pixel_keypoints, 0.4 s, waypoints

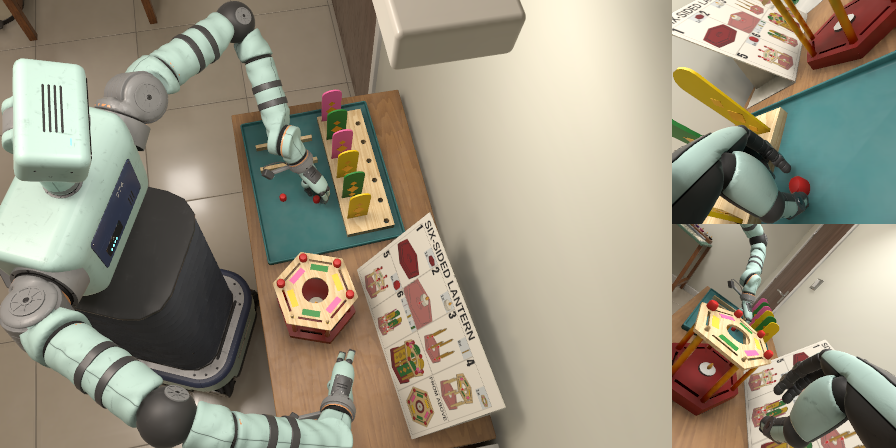R 11 296 1221, 3 8 100, 29 -95 6, 25, tips 13 21 104, 18 58 105, 3 59 105. L -51 -70 1559, -2 39 92, -84 -51 20, 14, tips 13 -21 104, 13 -60 105, 6 -36 62. Base. Camera 1439, 2 -39 -92

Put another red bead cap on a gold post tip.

R503731500501733500508697500t500500500i500500500m500500500 L479429506475457505484464506t500493500i500505500m500500500 B500500500
